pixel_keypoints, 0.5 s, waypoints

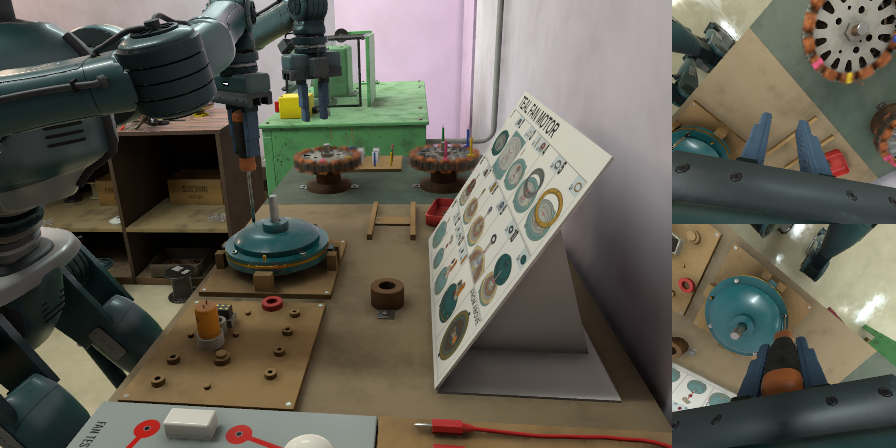R -150 -127 898, 5 93 36, -67 -24 70, 29. L -44 -225 1108, 5 93 36, 89 -21 41, 30. Base. Camera 386, -5 -93 -36

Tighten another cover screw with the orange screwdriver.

R402276501407389510413385492 L474244500489333500467338500 B500500500
